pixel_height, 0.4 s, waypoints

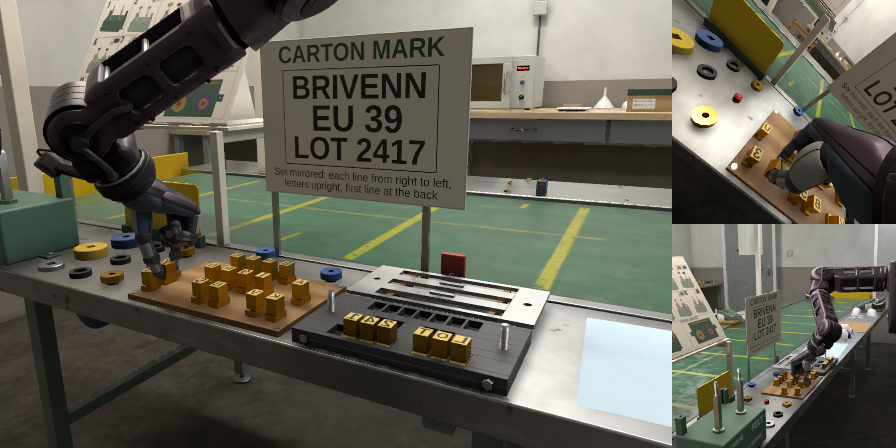R -211 203 624, 1 100 -1, 50 0 87, 5, tips 13 27 105, 13 51 106, 6 37 57, -9 34 51, -18 33 46. Base. Camera 242, 0 24 97, 100 1 0

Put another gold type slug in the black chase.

R187246065495500497495t501508498i501492497m500500499r500501499l500500499
